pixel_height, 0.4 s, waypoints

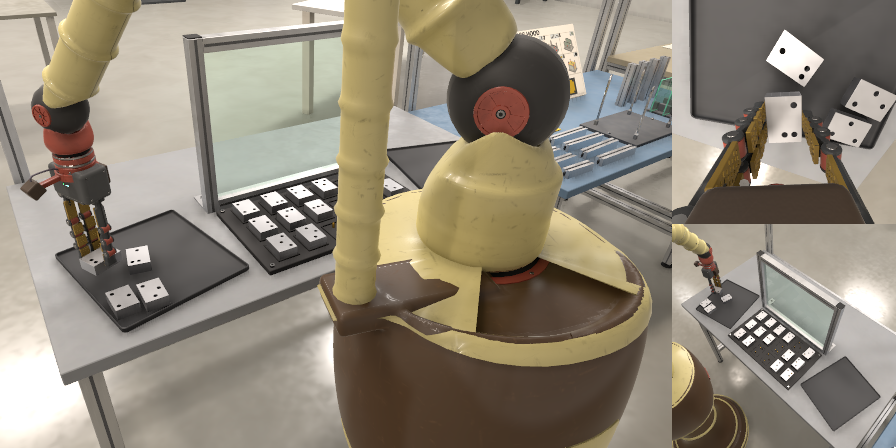R -424 577 793, 1 100 0, 86 -1 -51, 41. Base. Camera 648, 2 54 84, 100 -4 0

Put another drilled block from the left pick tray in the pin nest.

R171223088499465500490 B500500500
